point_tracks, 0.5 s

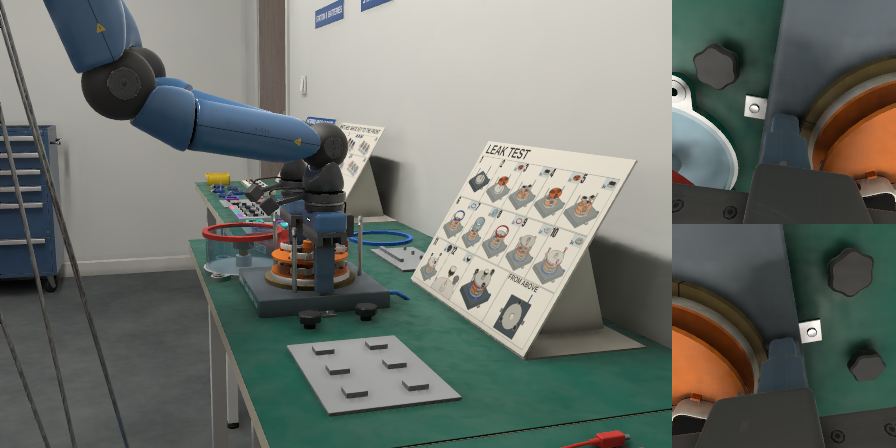R -20 98 1129, 0 98 18, 28 17 -95, 0. L -72 67 1306, -1 98 18, 28 17 -94, 0. Base. Camera 342, 1 -98 -18
0: (323.1, 210.1, 1.108)
1: (321.4, 281.4, 1.139)
2: (324.6, 284.4, 1.120)
10: (296.8, 195.6, 1.285)
11: (298.1, 259.9, 1.297)
12: (295.6, 257.5, 1.316)
base: (0.000, 0.000, 0.000)

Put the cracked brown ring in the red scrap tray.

0: (321.8, 210.1, 1.116)
1: (319.6, 280.9, 1.146)
2: (322.8, 284.0, 1.127)
10: (297.6, 195.6, 1.279)
11: (298.8, 260.2, 1.291)
12: (296.5, 257.8, 1.310)
